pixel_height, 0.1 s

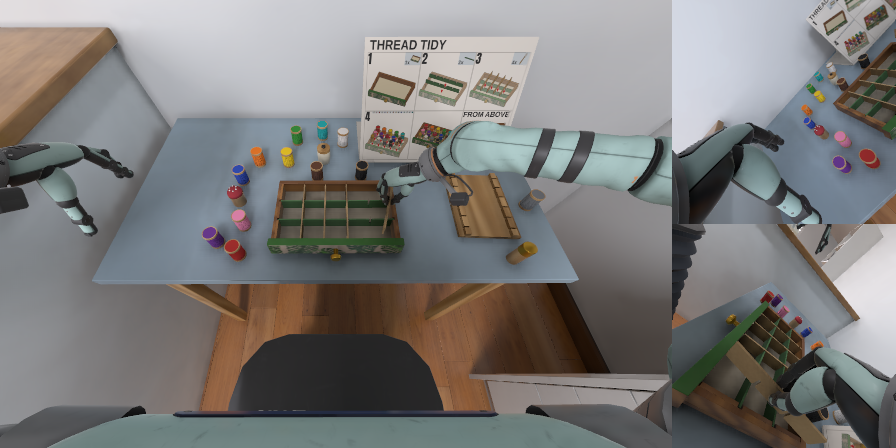R 123 449 334, -7 100 2, -97 -7 22, 0, tips 13 32 105, 17 44 105, 3 44 105. L -322 274 207, 0 100 0, 0 0 -100, 81, tips 13 10 103, 18 -89 104, 3 -89 105. Base. Head 0 52. Camera 532, 0 86 52, 100 0 0

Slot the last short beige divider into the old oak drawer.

R377199082500482500500t501507498i500495498m500498498 L106197258500500500500 B500500500
